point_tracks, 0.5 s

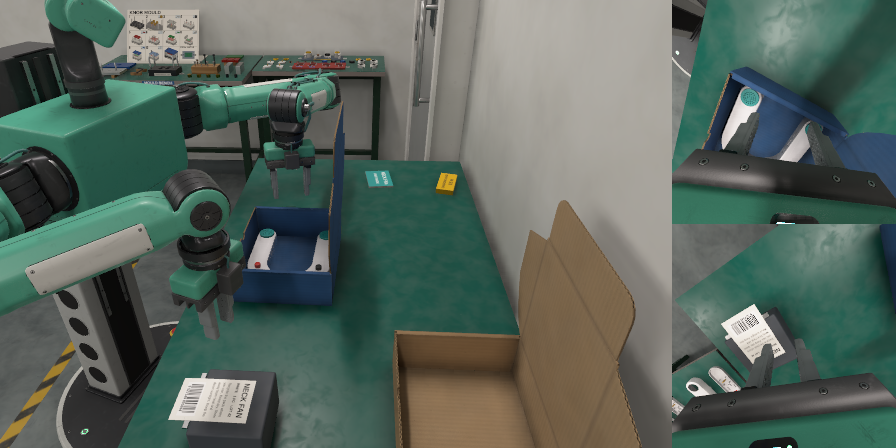R -177 149 737, 1 85 53, 39 -50 78, 28. L -107 -79 1168, 0 86 52, 97 -12 21, 63. Base. Camera 687, -1 -85 -53
0: (205.9, 257.3, 0.673)
1: (208.8, 332.0, 0.718)
2: (227.2, 311.2, 0.756)
10: (288.0, 143.2, 1.105)
11: (307.3, 188.3, 1.176)
12: (272.9, 192.1, 1.159)
base: (0.000, 0.000, 0.000)

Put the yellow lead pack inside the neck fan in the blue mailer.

0: (206.1, 256.9, 0.674)
1: (208.9, 331.8, 0.719)
2: (227.3, 311.0, 0.756)
10: (306.1, 125.4, 1.203)
11: (323.9, 168.7, 1.271)
12: (290.8, 170.5, 1.261)
